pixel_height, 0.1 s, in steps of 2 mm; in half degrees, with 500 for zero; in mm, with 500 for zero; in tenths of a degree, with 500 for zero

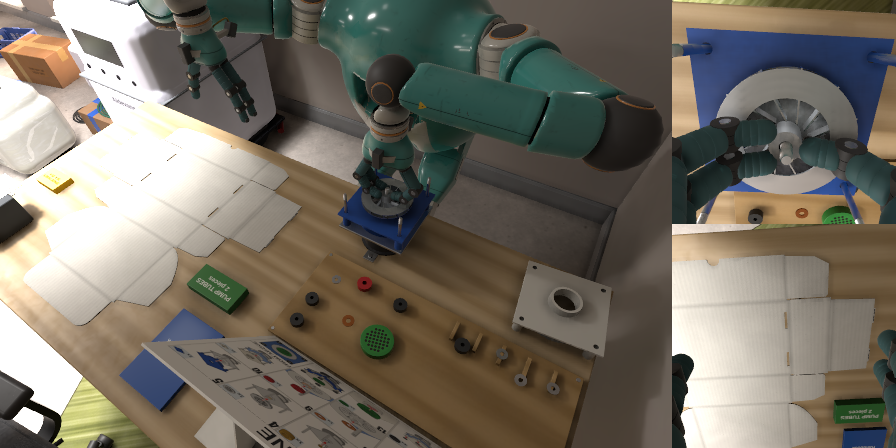R -262 449 709, 0 100 0, 83 0 -56, 126, tips 0 -75 146, 12 74 147, -12 74 147. L 57 550 524, 0 100 0, 83 0 -56, 14, tips 0 18 130, 12 -13 131, -12 -12 131. Base. Camera 1406, -5 77 64, 100 7 0

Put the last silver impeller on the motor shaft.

R219101479 L385195428500500500499t500500500i500500499m500500500 B500500500
